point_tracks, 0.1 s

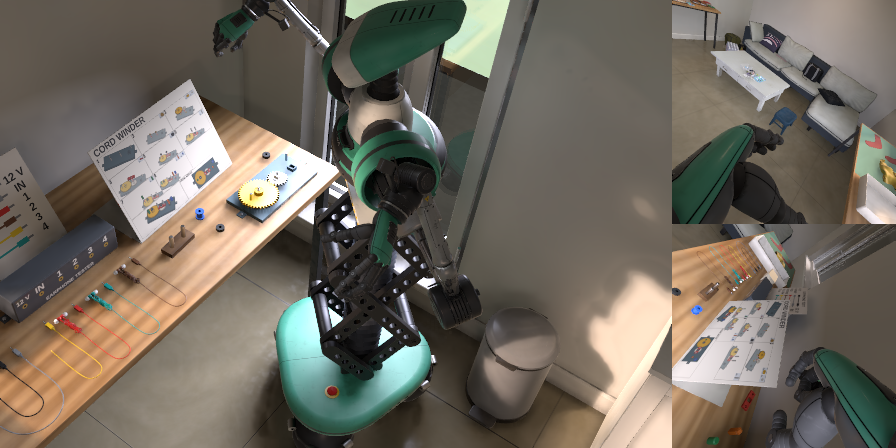R -325 -500 2207, -40 53 75, -64 42 -64, 19, tips 17 23 107, 17 71 108, 7 44 74, -10 40 66, -22 39 59. L -3 74 1381, -88 42 24, -24 -81 54, 96, tips 15 12 123, 21 -106 124, 4 -106 125, -13 -107 122, -28 -104 102. Base. Camera 1613, 8 -69 -72
0: (236.9, 23.2, 2.117)
1: (229.3, 51.0, 2.219)
2: (219.6, 54.7, 2.194)
3: (0.017, 0.023, 0.107)
4: (0.017, 0.071, 0.108)
5: (0.007, 0.044, 0.074)
6: (-0.010, 0.040, 0.066)
7: (-0.022, 0.039, 0.059)
10: (391.5, 236.0, 1.352)
11: (325.8, 237.5, 1.412)
12: (341.0, 290.3, 1.349)
13: (0.015, 0.012, 0.123)
14: (0.021, -0.106, 0.124)
15: (0.004, -0.106, 0.125)
16: (-0.013, -0.107, 0.122)
17: (-0.028, -0.104, 0.102)
base: (0.000, 0.000, 0.000)

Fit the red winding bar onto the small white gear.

0: (230.4, 2.7, 2.124)
1: (224.6, 32.5, 2.226)
2: (213.4, 34.4, 2.203)
3: (0.018, 0.023, 0.106)
4: (0.018, 0.070, 0.108)
6: (-0.010, 0.040, 0.065)
7: (-0.021, 0.039, 0.059)
10: (391.2, 235.8, 1.352)
11: (325.5, 237.4, 1.412)
12: (340.7, 290.1, 1.349)
